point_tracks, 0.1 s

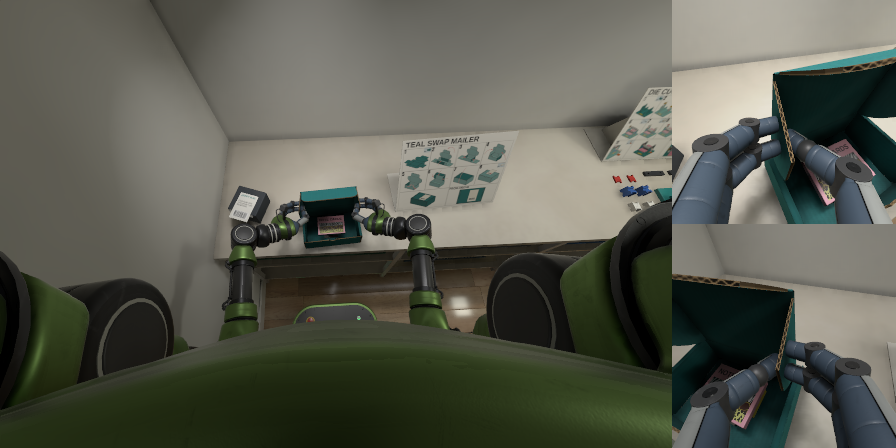R 84 -67 906, -44 -52 73, 87 -46 19, 0, tips 0 -8 143, 12 8 146, -12 6 145. L -125 -55 902, 34 -57 75, 92 36 -15, 0, tips 0 5 144, 12 -11 146, -12 -8 145. Base. Camera 978, 0 -39 -92
0: (377.9, 221.7, 0.819)
1: (356.3, 205.3, 0.904)
2: (361.2, 202.8, 0.908)
3: (0.000, -0.008, 0.143)
4: (0.012, 0.008, 0.146)
5: (-0.012, 0.006, 0.145)
10: (282.5, 227.0, 0.812)
11: (302.0, 208.2, 0.900)
12: (296.8, 206.2, 0.903)
13: (0.000, 0.005, 0.144)
14: (0.012, -0.011, 0.146)
15: (-0.012, -0.008, 0.145)
base: (0.000, 0.000, 0.000)

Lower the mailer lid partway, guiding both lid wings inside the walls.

0: (371.7, 223.4, 0.818)
1: (351.8, 206.0, 0.904)
2: (356.7, 203.7, 0.908)
3: (0.000, 0.012, 0.132)
4: (0.012, -0.016, 0.133)
5: (-0.012, -0.004, 0.141)
10: (288.6, 227.7, 0.813)
11: (306.4, 208.2, 0.901)
12: (301.2, 206.4, 0.904)
13: (0.000, -0.014, 0.131)
14: (0.012, 0.011, 0.136)
15: (-0.012, 0.008, 0.137)
